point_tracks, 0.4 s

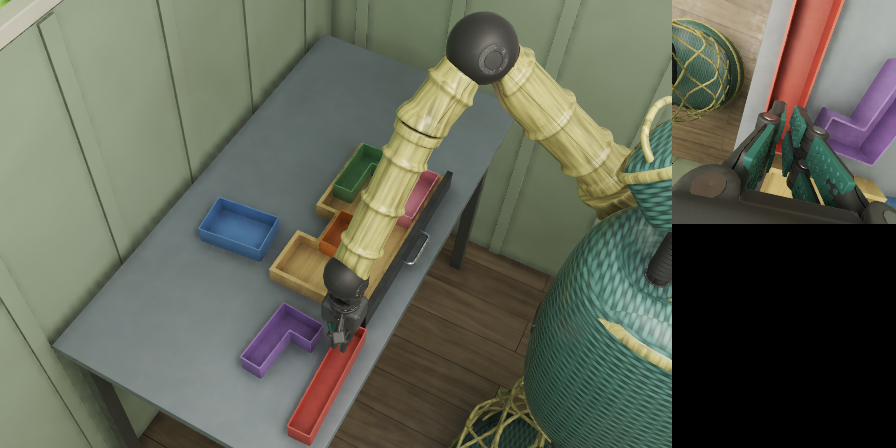R 14 238 1629, -2 61 79, -90 -36 25, 8. Camera 1553, 2 -61 -80
0: (343.5, 306.4, 1.533)
1: (347.8, 338.8, 1.625)
2: (335.8, 333.4, 1.632)

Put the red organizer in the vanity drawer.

0: (337.6, 318.1, 1.525)
1: (342.4, 350.1, 1.616)
2: (329.9, 344.5, 1.624)
